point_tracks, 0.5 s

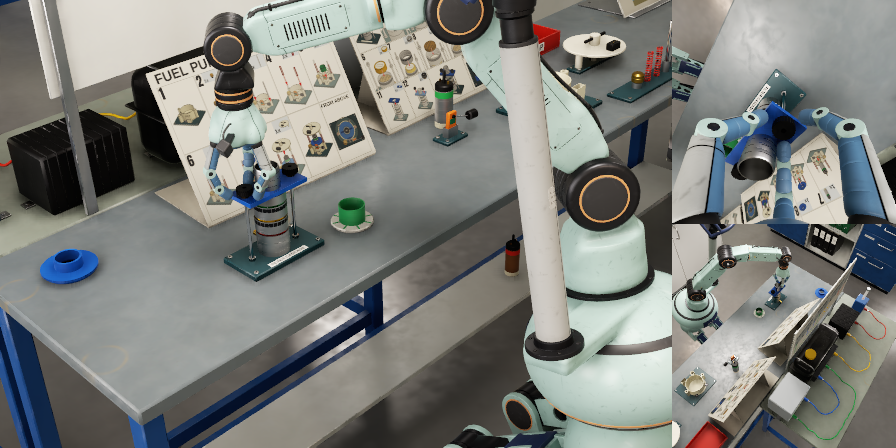R -152 -61 1587, 5 86 51, -80 -28 54, 42, tips 0 -29 146, 25 13 147, -25 14 146. Base. Camera 910, -5 -86 -51
0: (235.8, 119.7, 1.526)
1: (257.1, 191.0, 1.571)
2: (229.3, 181.4, 1.604)
3: (0.000, -0.029, 0.146)
4: (0.025, 0.013, 0.147)
5: (-0.025, 0.014, 0.146)
base: (0.000, 0.000, 0.000)

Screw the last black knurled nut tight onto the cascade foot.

0: (233.2, 86.2, 1.495)
1: (255.8, 159.4, 1.541)
2: (225.5, 151.3, 1.571)
3: (0.000, -0.030, 0.146)
4: (0.025, 0.015, 0.147)
5: (-0.026, 0.015, 0.146)
base: (0.000, 0.000, -0.001)
